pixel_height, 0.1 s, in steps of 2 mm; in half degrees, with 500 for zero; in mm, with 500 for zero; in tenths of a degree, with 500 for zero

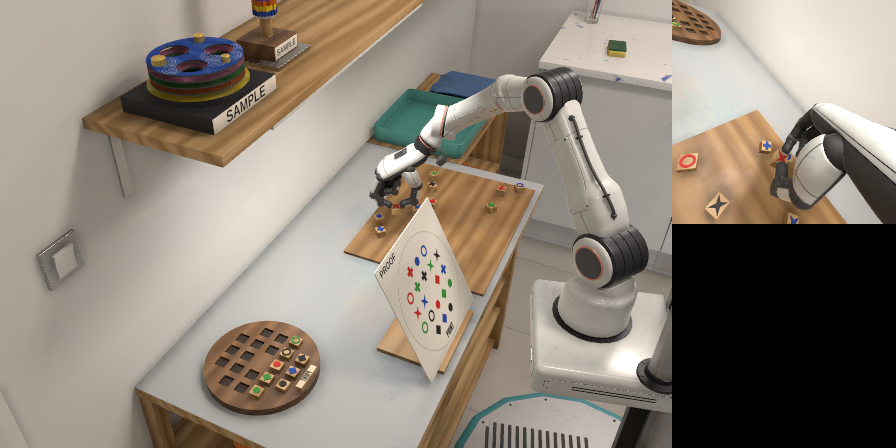R 149 1120 1569, 2 100 -4, -100 3 7, 9, tips 24 43 155, 25 85 157, 9 63 97, -14 58 87, -30 57 78. Base. Camera 1971, -1 60 80, 100 2 0

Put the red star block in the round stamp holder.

R379215426498484500491t500503499i500497499m500500500r500500500l500500500 B500500500
